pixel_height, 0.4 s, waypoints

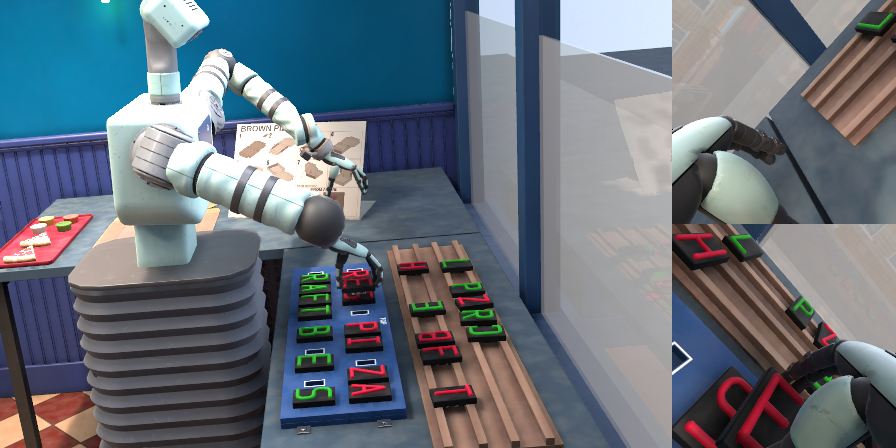R -8 673 1697, 0 100 0, 100 0 3, 67, tips 13 0 105, 17 80 106, 3 80 105. L -21 587 2134, 1 100 0, -100 1 -2, 81, tips 13 9 104, 18 -87 105, 3 -89 105. Base. Camera 743, -2 30 95, 100 8 0

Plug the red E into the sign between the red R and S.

R356282070500500500485t503543493i499470498m500485499 L345191157500500500500t500500500i500499500m500499500 B499581499
